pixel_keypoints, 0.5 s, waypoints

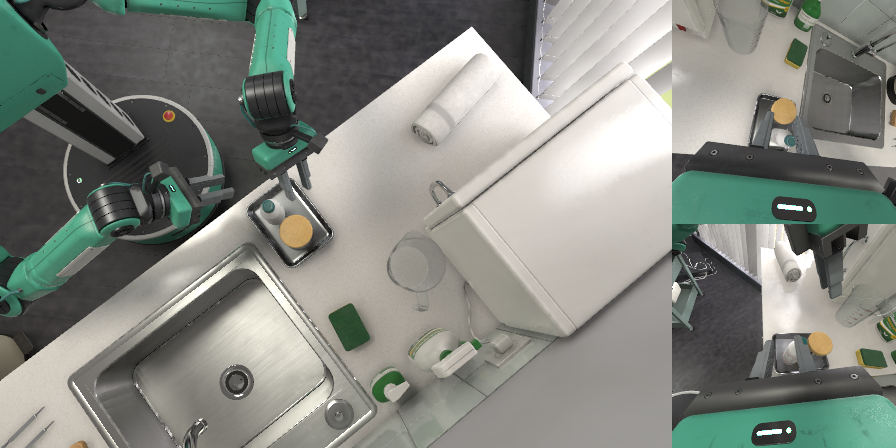R -225 -74 955, 74 -24 62, 58 69 -43, 30. L -74 -69 937, 17 68 72, -75 56 -35, 30. Camera 1162, 0 -14 -99

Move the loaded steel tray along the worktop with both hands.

R330459502382428502394453501 L460364522462448518481429519
